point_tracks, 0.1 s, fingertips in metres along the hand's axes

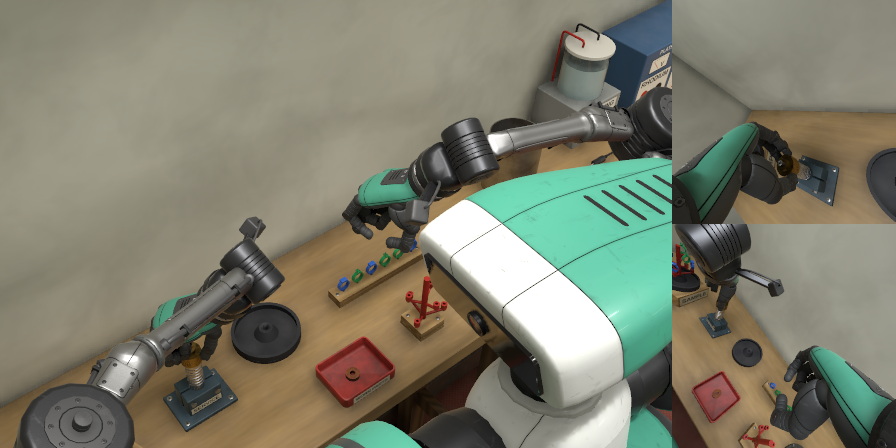R 62 26 1101, 0 71 70, -86 -35 36, 10, tips 18 29 106, 17 65 108, 6 44 75, -10 40 66, -21 39 59. L -203 180 1104, 0 72 69, 100 6 -7, 22, tips 17 -29 124, 23 -67 125, 5 -65 125, -10 -40 63, -21 -39 56. Base. Camera 1020, -1 -72 -70
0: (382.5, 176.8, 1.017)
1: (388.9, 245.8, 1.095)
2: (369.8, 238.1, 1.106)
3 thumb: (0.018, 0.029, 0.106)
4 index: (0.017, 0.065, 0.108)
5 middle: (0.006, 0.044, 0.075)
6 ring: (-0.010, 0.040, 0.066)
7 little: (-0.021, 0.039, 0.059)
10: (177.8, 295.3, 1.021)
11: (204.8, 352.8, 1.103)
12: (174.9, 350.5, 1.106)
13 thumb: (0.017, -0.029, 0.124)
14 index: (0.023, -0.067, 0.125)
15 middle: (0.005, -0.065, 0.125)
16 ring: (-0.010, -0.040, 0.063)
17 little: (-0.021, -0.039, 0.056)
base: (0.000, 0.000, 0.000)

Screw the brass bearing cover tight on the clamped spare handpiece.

0: (382.5, 176.9, 1.017)
1: (388.9, 245.9, 1.095)
2: (369.8, 238.2, 1.106)
4 index: (0.018, 0.064, 0.108)
6 ring: (-0.010, 0.040, 0.067)
7 little: (-0.021, 0.038, 0.059)
10: (177.9, 296.0, 1.020)
11: (198.2, 356.5, 1.099)
12: (183.2, 347.6, 1.110)
13 thumb: (0.017, -0.049, 0.117)
14 index: (0.022, -0.053, 0.122)
15 middle: (0.005, -0.054, 0.121)
16 ring: (-0.010, -0.040, 0.060)
17 little: (-0.020, -0.040, 0.054)
